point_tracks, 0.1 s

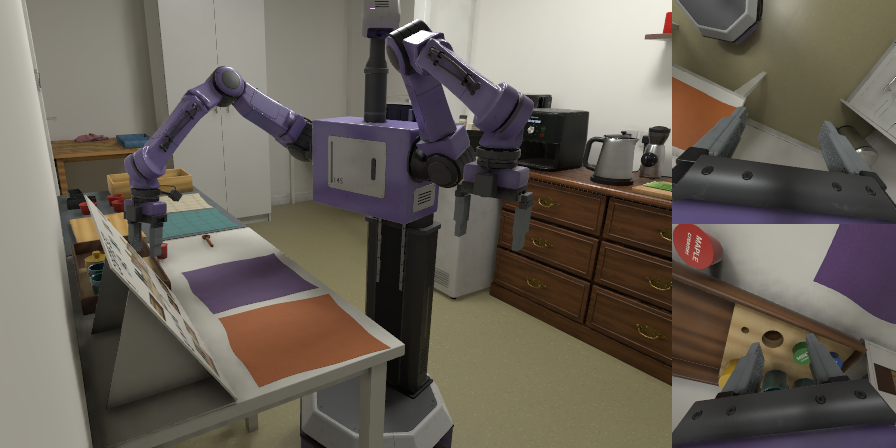R -476 63 1176, -7 98 17, 91 14 -39, 56. L 266 19 821, -1 95 31, 75 21 -63, 94. Base. Camera 503, 1 -95 -31
0: (144.5, 200.7, 1.155)
1: (133.1, 246.0, 1.191)
2: (155.9, 250.7, 1.161)
10: (495.3, 166.0, 0.784)
11: (520.1, 241.7, 0.786)
12: (457.6, 227.0, 0.857)
base: (0.000, 0.000, 0.000)

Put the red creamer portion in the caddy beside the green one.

0: (152.2, 195.5, 1.211)
1: (142.9, 237.6, 1.256)
2: (159.6, 243.8, 1.213)
10: (495.1, 166.1, 0.784)
11: (519.9, 241.8, 0.785)
12: (457.4, 227.1, 0.857)
